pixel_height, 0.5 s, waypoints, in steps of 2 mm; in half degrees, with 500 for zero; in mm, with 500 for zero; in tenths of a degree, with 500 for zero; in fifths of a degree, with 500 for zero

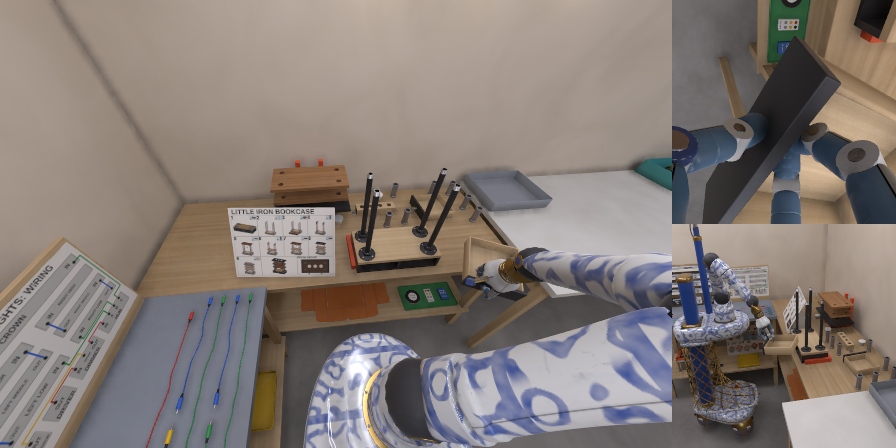R 473 635 368, 16 91 37, 32 -41 86, 6, tips 0 -20 146, 4 5 147, -6 5 146. Base. Head -6 46. Camera 1609, 0 72 70, 100 0 0

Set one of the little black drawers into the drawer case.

R433303407506441498535t500533478i464476458m536477460 B500500500
